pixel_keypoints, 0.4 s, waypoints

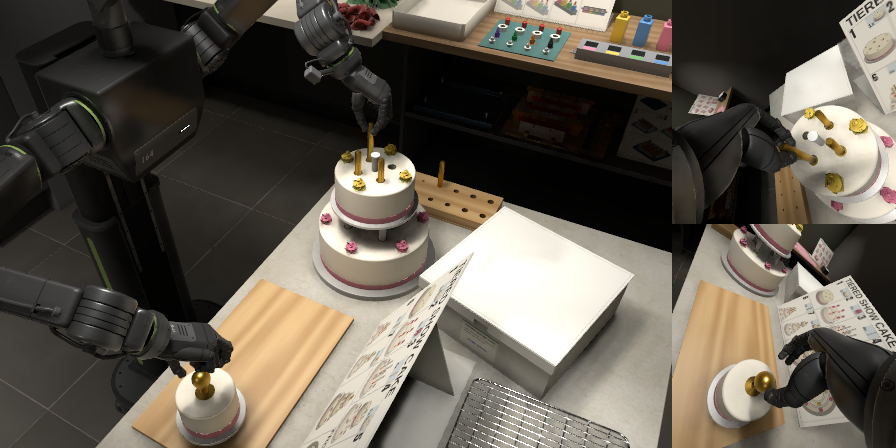R -207 215 896, 2 74 67, 92 -28 29, 44, tips 13 11 104, 20 67 105, 5 68 105, -8 34 56, -18 32 50. L 66 -182 1106, 2 74 67, -97 -16 20, 4, tips 13 -30 104, 20 -46 105, 5 -46 105, -8 -35 48, -18 -34 43. Base. Camera 1811, -2 -74 -67

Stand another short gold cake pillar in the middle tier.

R349633500t500500500m500500500r500500500l500500500 L534279510529363509538366510t501489497i499505498m500506497r500500500l500500500 B500500500
